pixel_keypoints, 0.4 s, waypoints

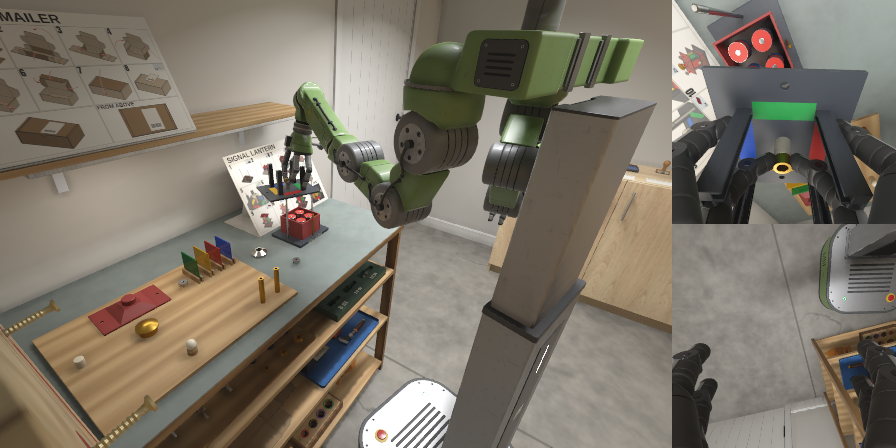R 618 -37 1251, -3 88 48, -76 29 -58, 126, tips 18 -74 147, 18 74 147, -18 74 147, -18 -74 147. L -138 -142 1104, -23 92 32, 49 39 -78, 83, tips 18 49 146, 18 -50 146, -18 -14 146, -18 12 146. Base. Camera 635, 3 -88 -48

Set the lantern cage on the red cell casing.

R676438501i500500500m500500500 L472370563477428575457419539t500471496i500541492m500533482r500469482 B500500500
